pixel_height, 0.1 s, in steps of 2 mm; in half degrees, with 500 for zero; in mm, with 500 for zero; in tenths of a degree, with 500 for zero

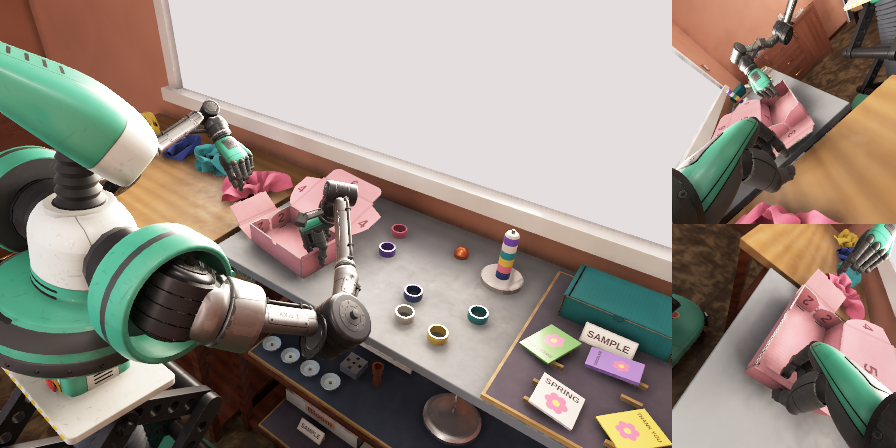R -41 763 972, 14 98 -14, -66 20 72, 0, tips 16 33 125, 19 51 121, 6 45 62, -10 43 56, -22 42 51. L -278 702 1233, 13 98 -12, -66 17 73, 5, tips 15 -33 124, 16 -61 125, 6 -44 74, -10 -40 66, -22 -39 59. Base. Camera 1590, 0 56 83, 100 0 0

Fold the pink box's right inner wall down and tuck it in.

R318258413502499503500t503536483i502484492m500500500r500500500l500500501 L237185443500500500500t500500500i500500499m500500500r500500500l500500500 B500500500
